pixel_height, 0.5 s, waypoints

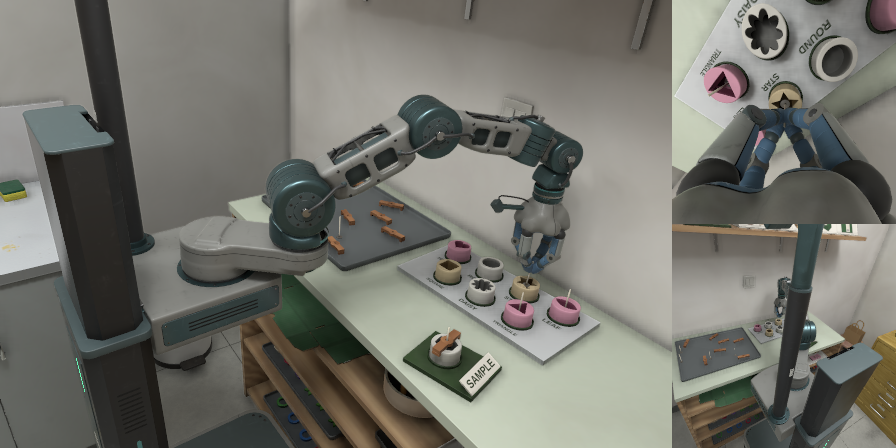R 449 616 1001, 0 100 0, 79 0 62, 0, tips 0 -6 157, 8 0 157, 0 10 158, -9 0 158. Base. Camera 713, 1 47 88, 100 -3 0

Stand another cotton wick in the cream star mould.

R529270078500500500500t500498500i502500500m500502500r498500500 B500500500
